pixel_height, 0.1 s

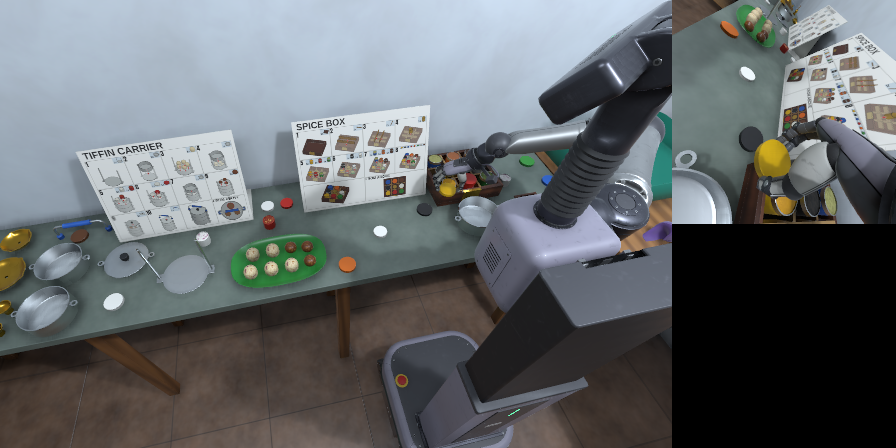R 332 819 792, 0 100 0, -96 0 26, 45, tips 12 10 104, 21 68 106, 5 68 105, -8 36 47. Base. Camera 916, -2 78 62, 100 2 0

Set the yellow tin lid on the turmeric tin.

R450177098501505500485t500510499i499494500m500495499r500500500
